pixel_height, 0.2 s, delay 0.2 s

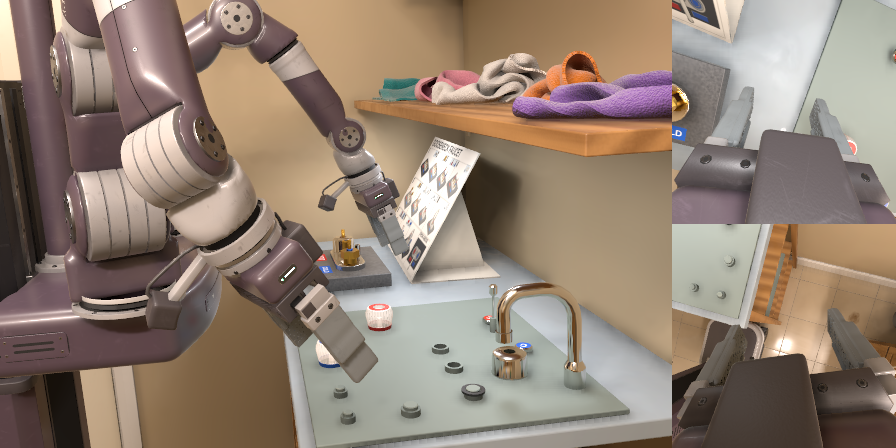R -21 237 578, 47 83 29, 53 -1 -85, 94. L 90 305 1225, 35 93 9, 26 0 -96, 66. Base. Camera 423, -1 21 98, 100 6 0

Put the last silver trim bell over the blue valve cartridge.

R326343187 L416260106499535498500 B500500500
